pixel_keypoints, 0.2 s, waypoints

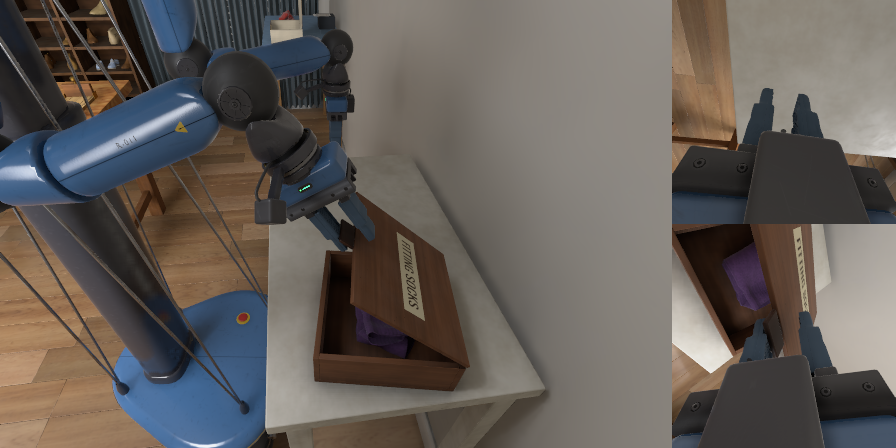R 24 13 464, 54 66 53, 84 -37 -40, 32. L -2 -229 914, -2 75 66, 8 66 -75, 24. Base. Camera 539, 1 -75 -66

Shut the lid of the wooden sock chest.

R442456571484549556510532560 L499305500 B500500500
